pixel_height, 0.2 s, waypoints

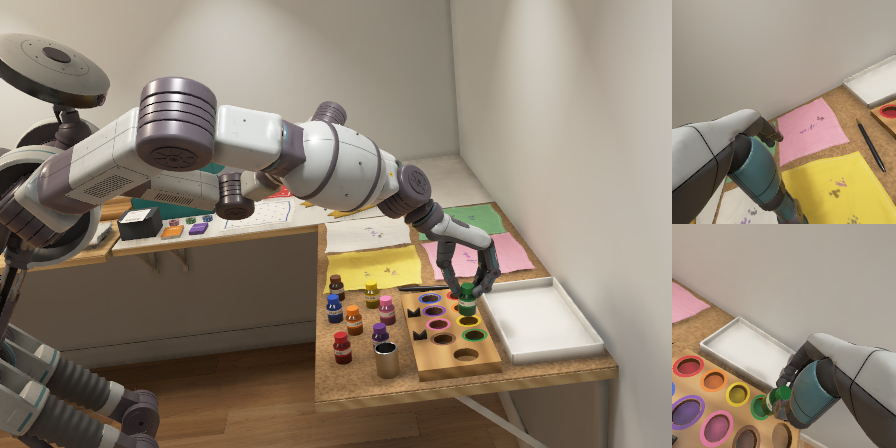R 189 619 1238, 0 100 1, 100 0 1, 18, tips 21 34 153, 30 74 155, 6 72 154. L 52 571 1698, 0 100 0, -97 0 -23, 119, tips 22 14 152, 30 -130 154, 6 -130 154. Base. Camera 759, -4 34 94, 99 13 0

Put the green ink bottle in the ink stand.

R473293121500500499485t502512497i499490497m500497499 L382199187500500500500 B500500500
